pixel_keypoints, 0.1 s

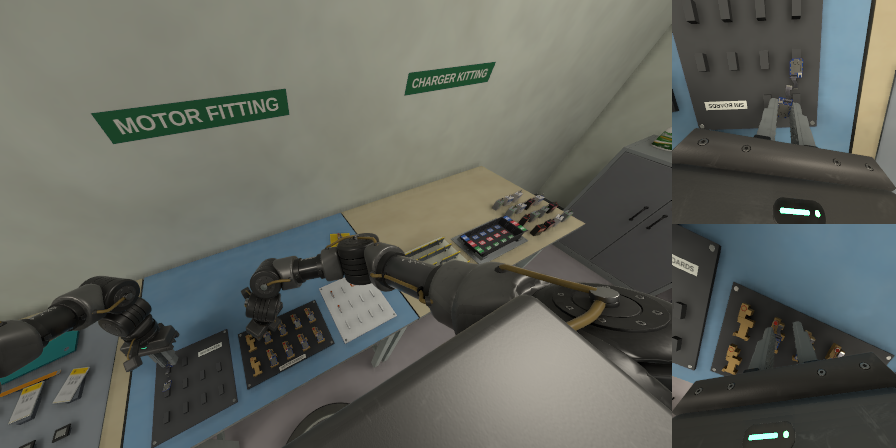R -229 333 733, -21 60 77, 46 -63 63, 26. L -491 401 658, 11 85 52, -98 19 -9, 18. Base. Camera 796, 0 -70 -71

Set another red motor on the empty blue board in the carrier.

R437628500432655500441635500 L322671483339701503348703489 B500500500
